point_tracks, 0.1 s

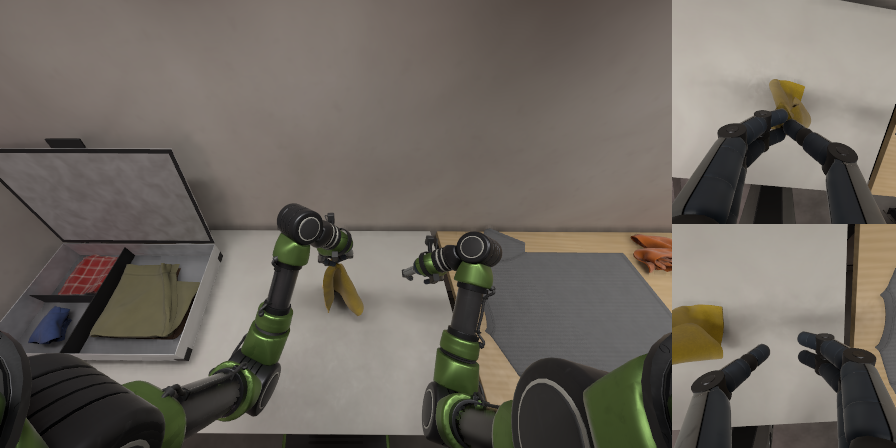R 252 162 768, 0 46 89, 100 0 0, 30, tips 0 -24 145, 12 23 146, -12 23 147. L -4 101 720, 0 46 89, 100 -3 1, 0, tips 0 8 145, 12 -5 147, -12 -5 146. Base. Head 0 52. Camera 933, 0 -62 -79
0: (431.2, 263.7, 0.661)
1: (409.7, 276.4, 0.768)
2: (426.2, 276.5, 0.768)
3: (0.000, -0.024, 0.145)
4: (0.012, 0.023, 0.146)
5: (-0.012, 0.023, 0.147)
10: (333.5, 241.6, 0.614)
11: (337.3, 258.3, 0.720)
12: (330.3, 258.5, 0.720)
13: (0.000, 0.008, 0.145)
14: (0.012, -0.005, 0.147)
15: (-0.012, -0.005, 0.146)
base: (0.000, 0.000, 0.000)
head: (0.002, 0.906)

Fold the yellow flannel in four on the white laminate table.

0: (434.2, 258.4, 0.640)
1: (411.7, 272.2, 0.746)
2: (428.6, 272.3, 0.746)
3: (0.000, -0.025, 0.145)
10: (333.2, 235.0, 0.592)
11: (337.2, 253.2, 0.698)
12: (330.0, 253.4, 0.698)
13: (0.000, -0.008, 0.137)
14: (0.012, 0.008, 0.141)
15: (-0.012, 0.005, 0.141)
